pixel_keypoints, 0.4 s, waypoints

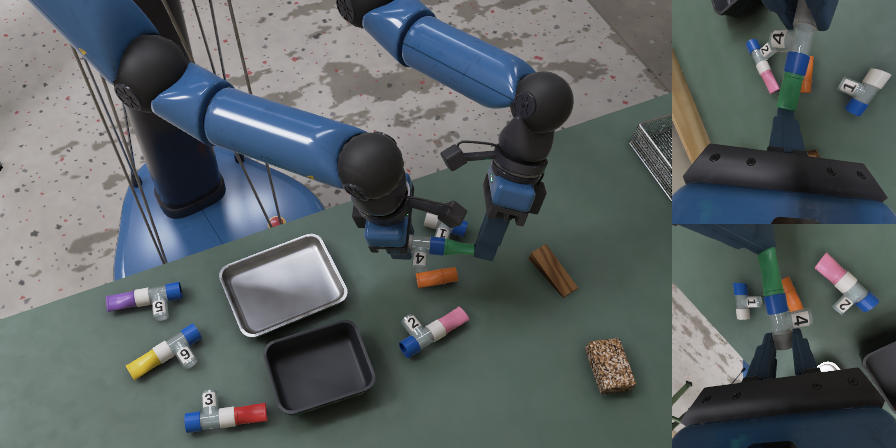R 93 25 982, 24 41 88, -14 91 -38, 25. L 209 35 972, -20 83 52, 12 -50 86, 0. Camera 935, 1 -53 -85

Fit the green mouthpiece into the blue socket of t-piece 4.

R552469497570515492569534501 L670428502640530504641543500
